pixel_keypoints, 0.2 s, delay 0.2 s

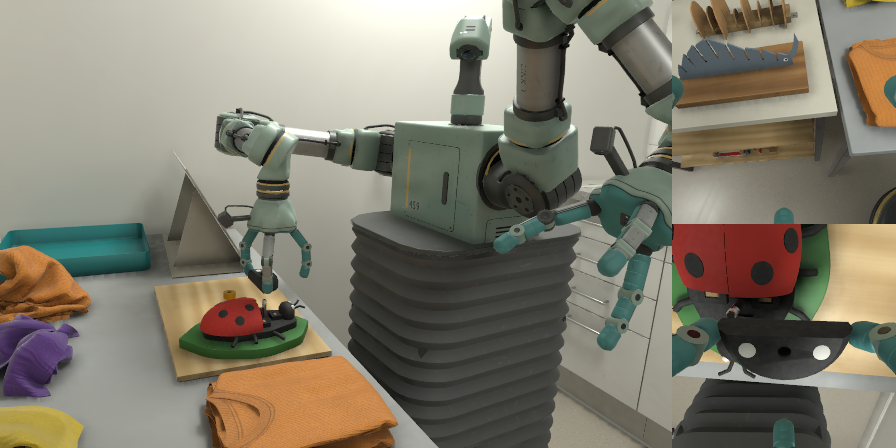R -120 96 999, -4 97 24, 2 -24 97, 102, tips 0 -56 147, 47 30 147, -56 32 146. L 237 58 535, -72 66 -20, -59 -45 67, 142, tips 0 82 147, 71 -41 147, -71 -41 147. Base. Camera 444, 3 -97 -24

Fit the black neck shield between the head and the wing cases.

R439497457432609464444579454t500509500i491490500m499500501 L805468500 B500500500
